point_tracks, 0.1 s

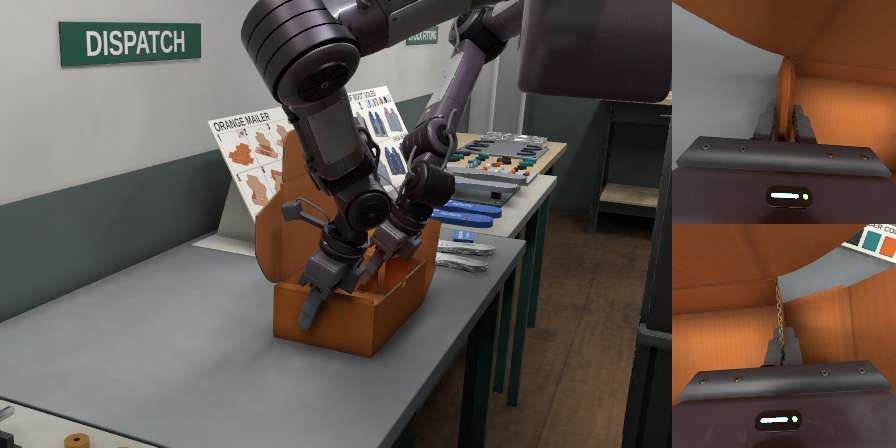R 53 93 1342, -49 76 42, 41 -22 88, 3. L -38 137 1129, -35 82 46, 41 -30 86, 23. Base. Camera 477, 4 -96 -27
0: (400.6, 223.7, 1.292)
1: (362.6, 277.3, 1.332)
2: (367.4, 273.7, 1.352)
10: (338.3, 250.7, 1.075)
11: (316.0, 309.4, 1.148)
12: (303.3, 321.2, 1.111)
base: (0.000, 0.000, 0.000)

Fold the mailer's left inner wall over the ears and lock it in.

0: (401.5, 229.8, 1.294)
1: (361.5, 281.6, 1.335)
2: (366.6, 277.6, 1.357)
10: (338.4, 260.0, 1.082)
11: (312.3, 322.3, 1.143)
12: (303.7, 329.4, 1.117)
